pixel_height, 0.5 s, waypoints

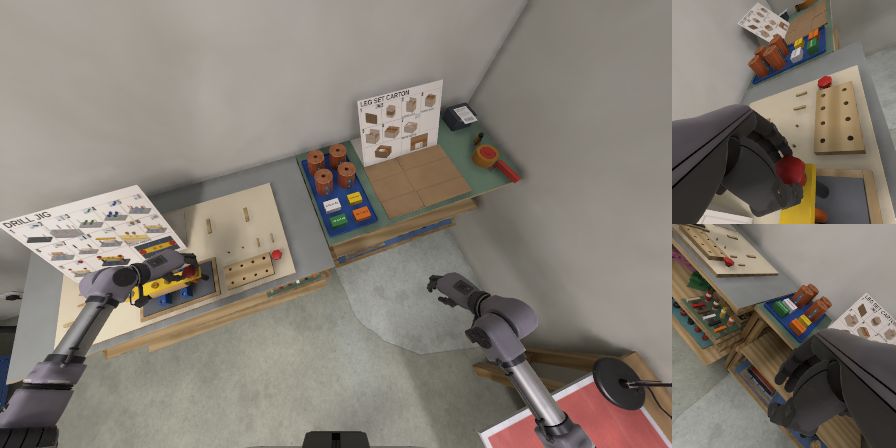R 320 740 90, 0 100 0, -57 0 82, 22, tips 15 29 124, 22 66 126, 5 65 125, -11 40 66, -27 38 60. L -507 773 169, -1 100 0, -60 0 -80, 31, tips 16 -23 124, 23 -70 125, 5 -68 125, -12 -43 55, -28 -41 51. Base. Head 0 66. Camera 928, 0 91 41, 100 0 0

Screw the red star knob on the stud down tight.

R436293188500500500499t500501500i500501500m500500500r500500500l500500499 L186271154500622500485t498487497i499510498m500509497r500500500l500501500 B500500500
